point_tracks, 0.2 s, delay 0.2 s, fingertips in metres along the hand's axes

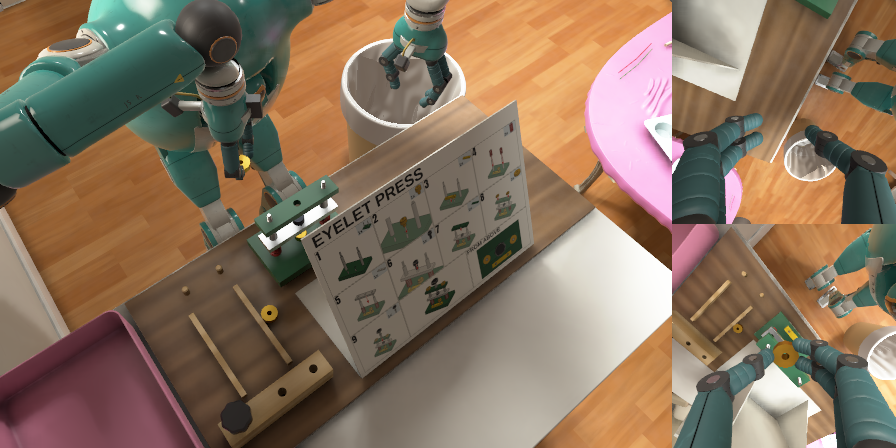R -145 -94 790, -1 51 86, -2 -86 51, 20, tips 0 -19 145, 12 17 146, -12 19 147. L 134 -240 936, 0 51 86, -86 -45 26, 46, tips 0 32 145, 12 -31 146, -12 -31 146. Base. Camera 900, 1 -51 -86
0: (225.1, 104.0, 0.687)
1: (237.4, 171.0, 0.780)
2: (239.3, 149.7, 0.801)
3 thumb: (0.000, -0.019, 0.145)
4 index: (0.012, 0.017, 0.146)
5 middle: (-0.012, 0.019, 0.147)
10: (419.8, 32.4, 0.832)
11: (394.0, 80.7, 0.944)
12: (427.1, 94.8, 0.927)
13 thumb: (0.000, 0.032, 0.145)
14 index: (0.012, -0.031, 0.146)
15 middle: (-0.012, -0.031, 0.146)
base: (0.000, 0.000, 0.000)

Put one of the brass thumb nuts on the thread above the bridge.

0: (295.5, 94.5, 0.707)
1: (305.9, 155.4, 0.806)
2: (294.6, 146.3, 0.815)
3 thumb: (0.000, -0.006, 0.140)
4 index: (0.012, 0.009, 0.144)
5 middle: (-0.012, 0.009, 0.143)
10: (419.9, 32.6, 0.833)
11: (393.9, 80.8, 0.945)
12: (427.2, 95.0, 0.927)
13 thumb: (0.000, 0.031, 0.145)
